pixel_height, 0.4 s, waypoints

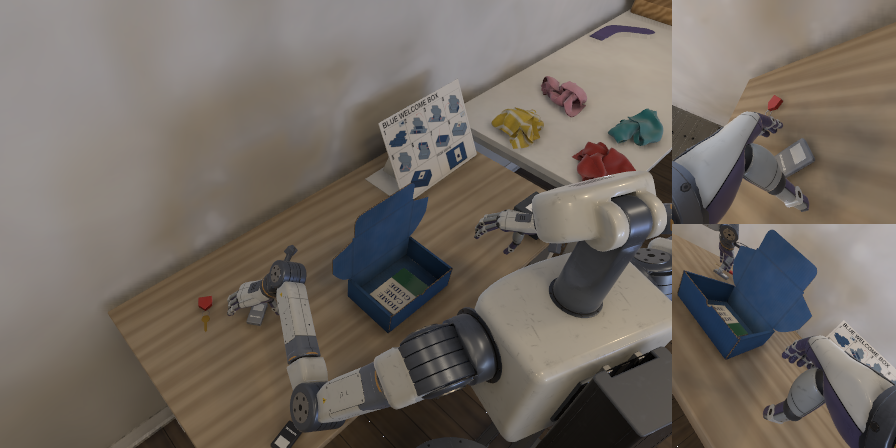R 456 1036 933, -32 94 14, -87 -34 36, 80, tips 15 0 124, 22 94 126, 4 94 126, -13 95 121, -27 92 108. L -214 1139 776, -2 100 1, 98 2 -19, 96, tips 15 16 122, 21 -108 123, 4 -108 125, -13 -108 121, -28 -106 101. Base. Camera 1169, 0 72 70, 100 -1 0

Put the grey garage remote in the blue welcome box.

R492241133500500500499t501500500i501500500m500500500r500500500l499503499 L255310015500500500497t500492503i500511503m500510501r500509500l501504503 B500500500
